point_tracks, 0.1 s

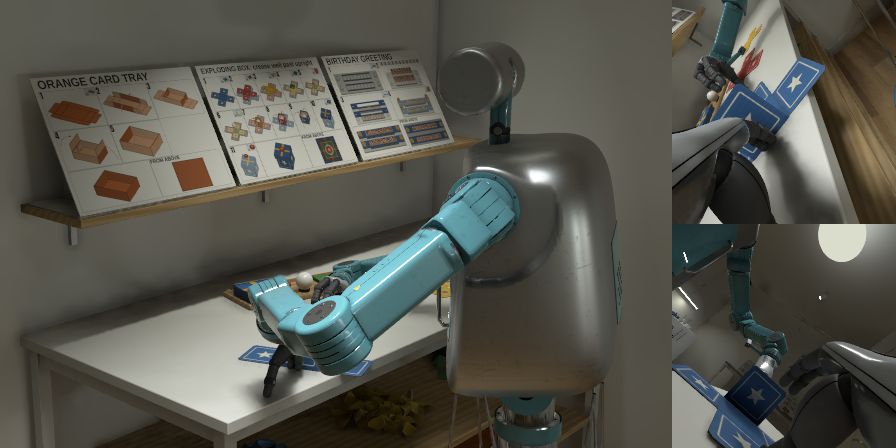R -25 201 2088, -26 75 -61, -17 -66 -73, 73, tips 15 2 124, 21 89 126, 4 90 125. L -103 298 1881, -19 95 26, -31 19 -93, 96, tips 15 28 114, 21 -121 115, 4 -122 116. Base. Camera 740, 1 -97 -24
0: (338.1, 274.2, 2.161)
1: (327.1, 331.7, 2.122)
2: (319.0, 305.8, 2.054)
3: (0.015, 0.002, 0.124)
4: (0.021, 0.089, 0.126)
5: (0.004, 0.090, 0.125)
10: (291.7, 322.1, 1.850)
11: (269.1, 391.6, 1.827)
12: (291.3, 370.7, 1.935)
13: (0.015, 0.028, 0.114)
14: (0.021, -0.121, 0.115)
15: (0.004, -0.122, 0.116)
base: (0.000, 0.000, 0.000)

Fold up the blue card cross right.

0: (338.7, 270.0, 2.164)
1: (326.8, 326.2, 2.117)
2: (319.5, 297.9, 2.053)
3: (0.015, 0.003, 0.124)
4: (0.021, 0.090, 0.126)
5: (0.004, 0.089, 0.125)
10: (292.1, 323.7, 1.852)
11: (269.3, 393.1, 1.826)
12: (291.6, 373.2, 1.935)
14: (0.021, -0.120, 0.115)
15: (0.004, -0.123, 0.116)
